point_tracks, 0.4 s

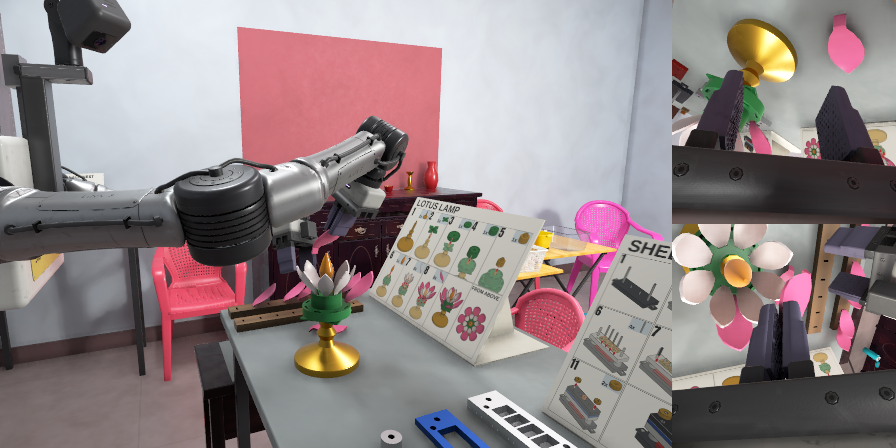R 2 6 791, -43 83 36, -56 -56 62, 4. L -81 95 917, 12 96 -27, 56 16 82, 59. Base. Camera 1178, 0 -98 -17
0: (365.3, 169.6, 0.748)
1: (339.7, 229.7, 0.784)
2: (332.5, 222.5, 0.799)
10: (292.5, 213.9, 0.949)
11: (308.5, 268.4, 0.949)
12: (285.5, 265.5, 0.885)
base: (0.000, 0.000, 0.000)

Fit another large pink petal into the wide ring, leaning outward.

0: (411.8, 166.2, 0.706)
1: (383.5, 231.2, 0.736)
2: (375.0, 225.2, 0.747)
10: (316.3, 240.9, 0.925)
11: (321.7, 291.5, 0.971)
12: (315.5, 299.9, 0.893)
